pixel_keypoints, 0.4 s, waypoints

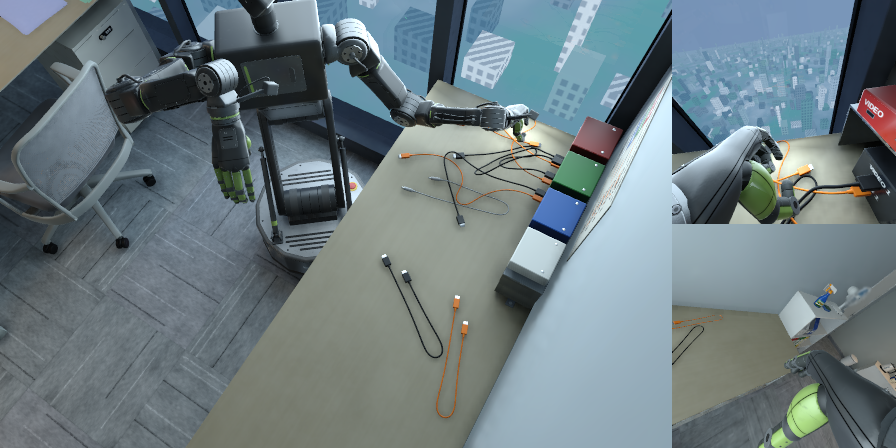R -193 -109 1191, 8 44 89, 10 89 -45, 96, tips 15 -12 123, 21 106 124, 4 106 125, -13 107 122, -28 104 102. L 588 -288 1684, 53 50 69, -32 86 -39, 17, tips 17 -24 106, 17 -70 107, 6 -44 74, -10 -41 66, -22 -40 60. Base. Camera 1526, -8 -44 -89

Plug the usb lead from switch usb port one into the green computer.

R399378500 L683337540693381537696364539t500500500i500500500m500500500r500500499l500500500 B500500500
